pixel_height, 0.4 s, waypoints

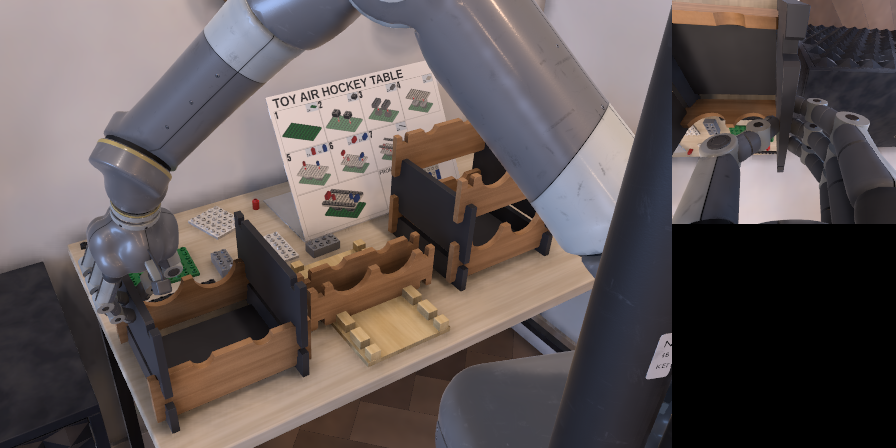R -290 613 740, -25 93 26, -85 -8 -52, 6, tips 0 -17 176, 30 13 178, 0 13 178, -30 14 178. Camera 797, 0 56 83, 100 0 0

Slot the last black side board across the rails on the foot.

R132297173500500500494t500516493i500491496m500490496r500492497
